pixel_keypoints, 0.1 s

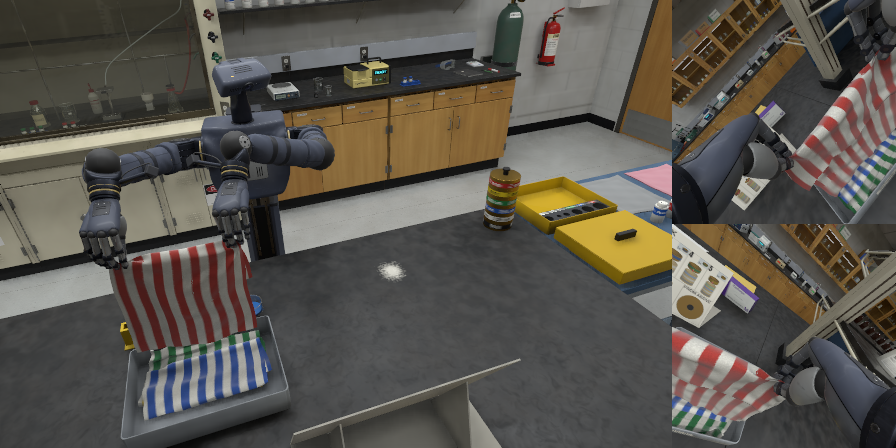R -462 82 933, 9 93 35, 20 32 -92, 0, tips 14 36 125, 22 51 126, 4 51 126, -13 48 122, -28 49 109. L -243 38 987, 5 93 35, 4 -36 93, 0, tips 13 -38 125, 17 -51 126, 3 -53 125, -13 -47 121, -28 -49 110. Base. Camera 899, -5 -85 -52

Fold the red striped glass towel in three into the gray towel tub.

R270477500286552499283558499t503524491i498486494m500493496r500500500l500501500 L385448499392521498390526498t505474490i502515494m501506497r500500500l500499500 B500500500
